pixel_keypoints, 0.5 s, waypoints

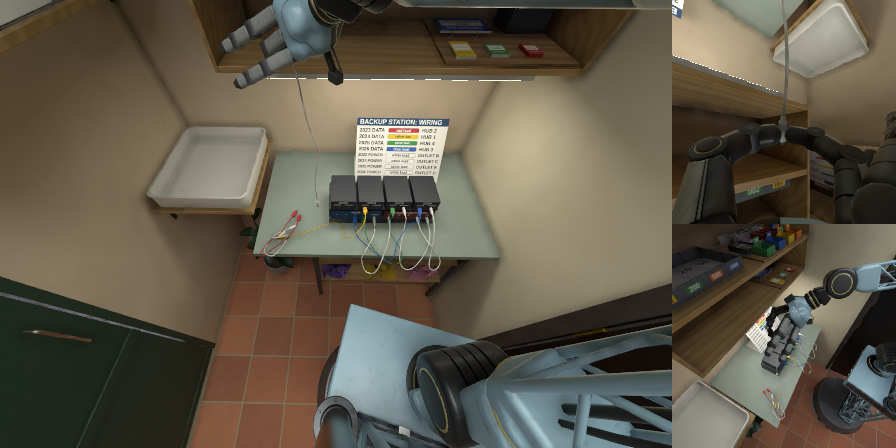R -103 -368 503, -49 -23 84, -80 51 -33, 3, tips 0 -16 158, 30 126 155, 0 11 160, -30 121 161. Base. Camera 899, 0 -55 -83

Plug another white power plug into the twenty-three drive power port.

R473197497455238497447242501t500517488i500500500m500471478r500502498 B500500500
